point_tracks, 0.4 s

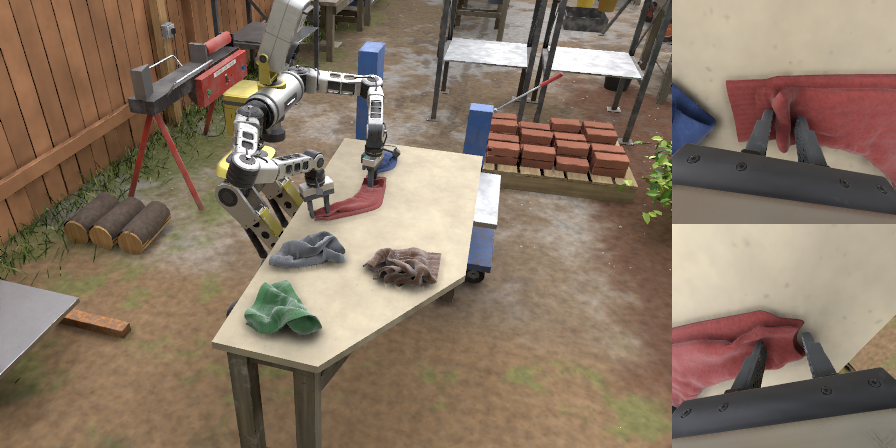R -58 -42 1897, 9 81 59, -91 30 -28, 46. L 140 -163 2078, -1 83 56, -41 51 -76, 30. Base. Camera 1803, 1 -83 -56
0: (314.8, 182.1, 1.827)
1: (327.1, 208.4, 1.906)
2: (309.7, 213.9, 1.888)
10: (372.9, 152.6, 2.011)
11: (369.0, 183.7, 2.060)
12: (373.7, 177.9, 2.097)
base: (0.000, 0.000, 0.000)

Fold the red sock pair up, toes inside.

0: (315.1, 183.0, 1.828)
1: (326.7, 209.3, 1.907)
2: (310.9, 214.4, 1.891)
10: (373.4, 152.4, 2.017)
11: (367.9, 185.4, 2.052)
12: (375.8, 175.7, 2.116)
